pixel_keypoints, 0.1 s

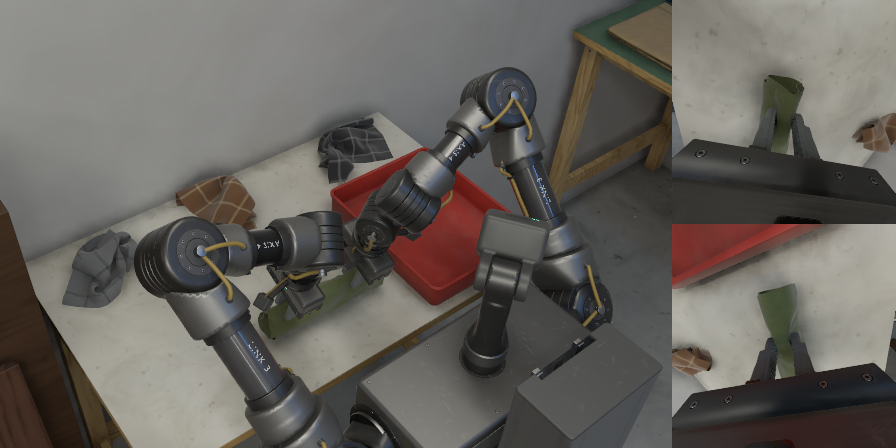R 32 96 1562, -22 51 83, 53 78 -34, 21. L -90 149 1496, -22 51 83, -53 -78 34, 24. Base. Camera 1212, 3 -72 -69

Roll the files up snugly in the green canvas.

R533532498513567497523589498 L463580498447613497458639498 B500500500
